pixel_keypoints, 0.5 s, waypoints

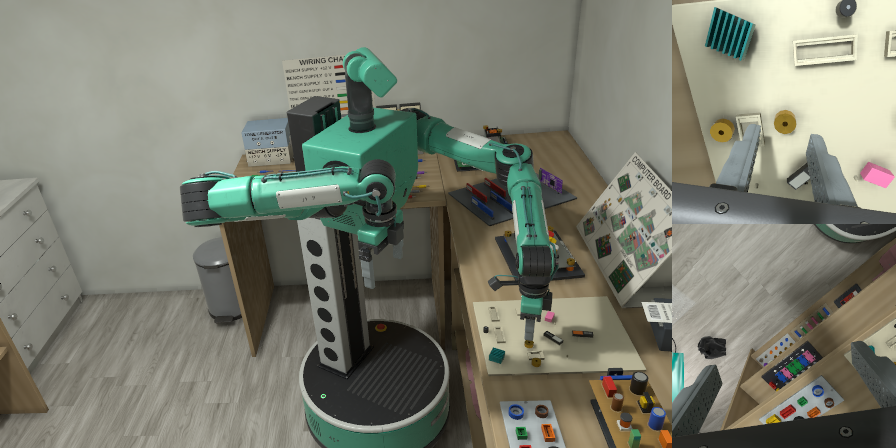R 104 94 1243, 11 85 51, 56 -48 68, 110. L 487 264 1445, 11 85 51, 33 -52 79, 40. Base. Camera 1085, -11 -85 -51

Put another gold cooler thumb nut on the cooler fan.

R543492500 L693616517691659515689683516 B500500500
